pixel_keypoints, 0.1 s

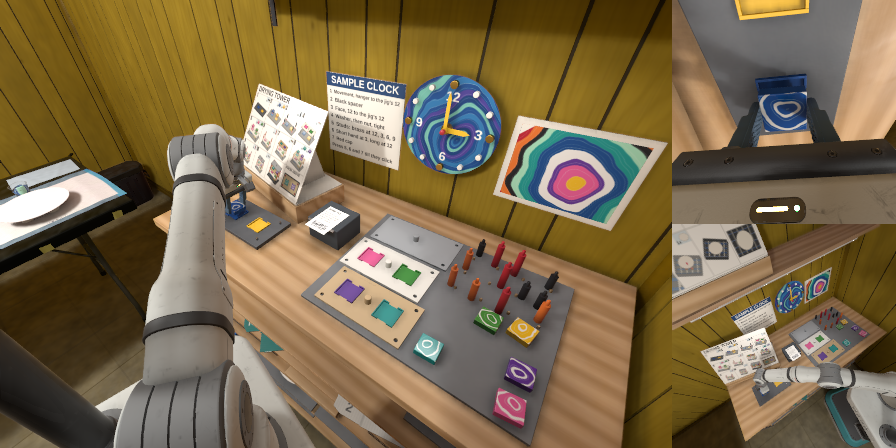R -337 -61 1074, -17 68 71, -63 48 -61, 48. Camera 660, -4 -78 -63

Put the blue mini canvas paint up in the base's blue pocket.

R397431500406467497392478503
